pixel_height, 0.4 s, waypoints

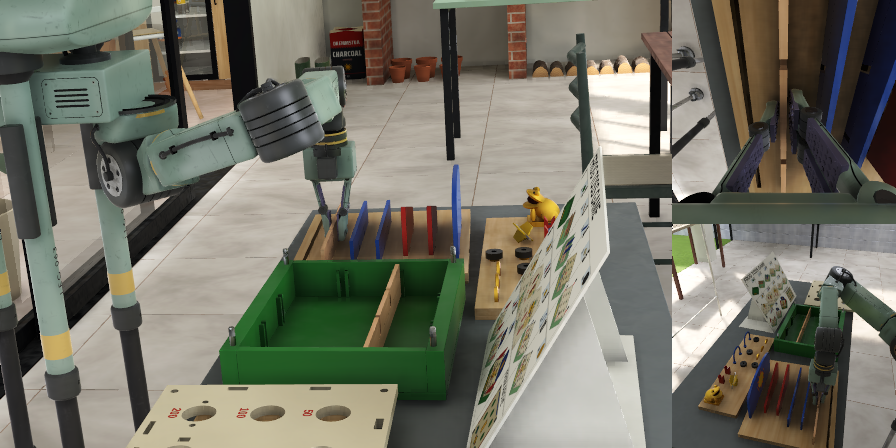R -43 567 1846, 0 100 0, 99 0 -13, 11. Base. Camera 611, -2 29 96, 100 7 0

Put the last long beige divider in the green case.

R334227045500500500489 B500500500
